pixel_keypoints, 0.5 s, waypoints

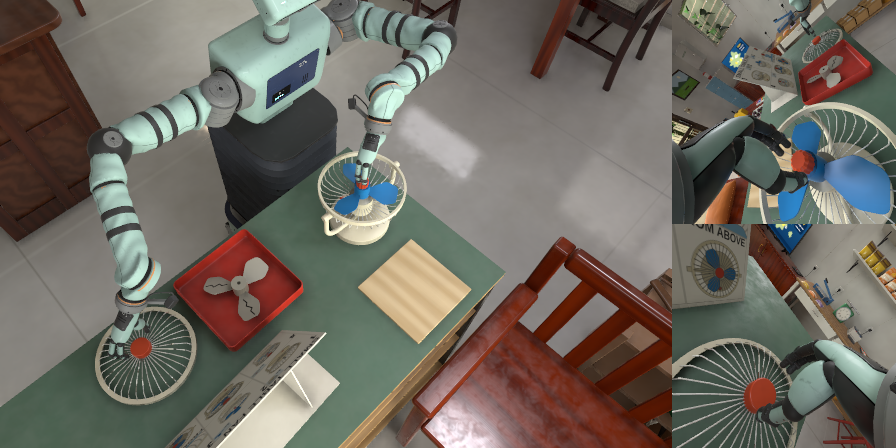R -452 267 1163, -1 53 85, -55 71 -45, 58, tips 12 4 105, 18 74 106, 3 75 106. L 70 -130 1283, 0 52 85, 29 -82 50, 37, tips 15 -14 105, 18 -65 106, 3 -63 105. Base. Camera 1230, 1 -53 -85

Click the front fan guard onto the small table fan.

R282646500313652502287698499t500499500i500500500m500500500 L550331529547363531544398522t499511500i499490500m501488500 B500499500
